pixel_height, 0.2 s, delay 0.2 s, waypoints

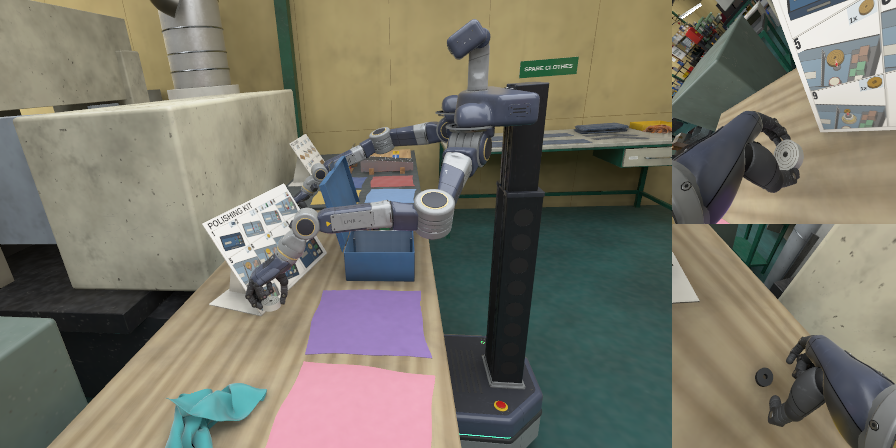R -213 565 1566, -2 100 0, -100 -2 -8, 35, tips 16 11 116, 16 78 111, 7 44 75, -10 41 66, -21 39 59. L -210 524 861, 0 100 -1, 99 0 14, 41, tips 15 -17 124, 24 -73 125, 6 -73 125, -10 -42 56, -22 -42 51. Base. Camera 603, -3 35 94, 100 8 0

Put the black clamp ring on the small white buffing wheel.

R296221038500500498491t500508491i501496496m500500498r500500499l500500500 L288287108501527500486t500485498i499507498m500508498r500500500l500500500 B500500500
